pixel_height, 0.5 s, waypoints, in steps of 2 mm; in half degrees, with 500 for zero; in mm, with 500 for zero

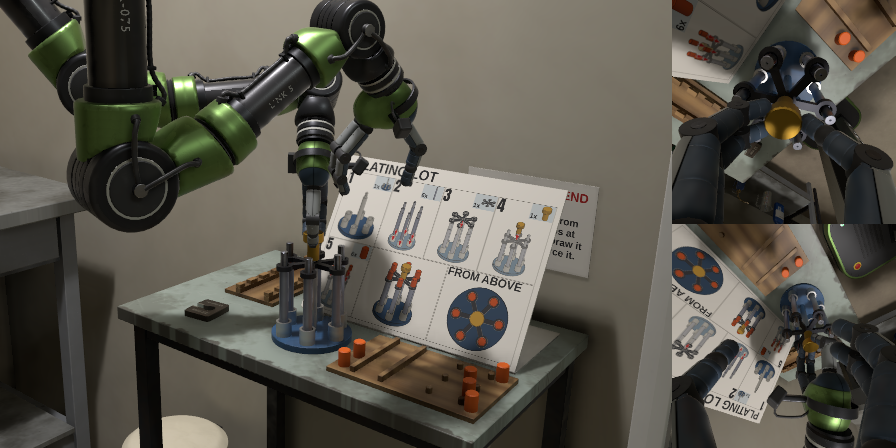R 63 249 1096, -8 96 25, -94 1 -35, 85, tips 0 -51 146, 12 51 147, -12 51 146. L -27 366 1200, 0 100 5, -1 5 -100, 25, tips 0 22 144, 12 -20 146, -12 -19 146. Camera 1389, 1 28 96, 100 -3 0

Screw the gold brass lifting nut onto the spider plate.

R374178570500500500501t500499500i500501500m500500500 L313232512498410500506t500502500i500498500m500497500
